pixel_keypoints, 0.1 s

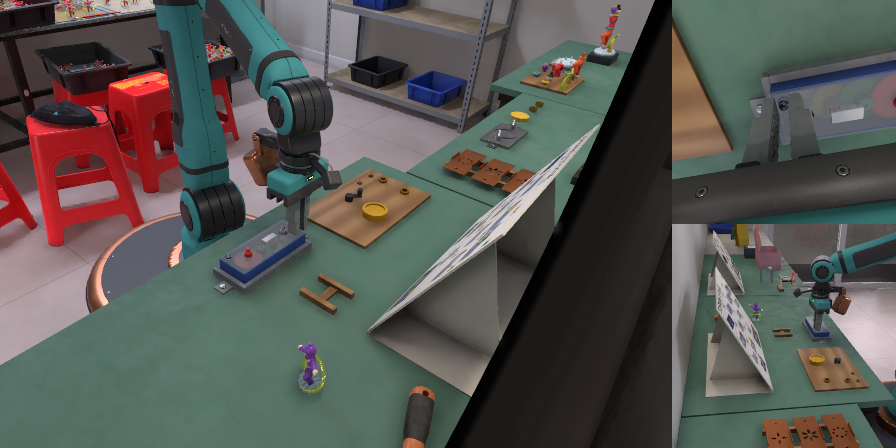R -69 2 895, -6 82 57, -59 43 -69, 11. Camera 570, 6 -82 -57

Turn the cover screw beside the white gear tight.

R462412500462491508459510493
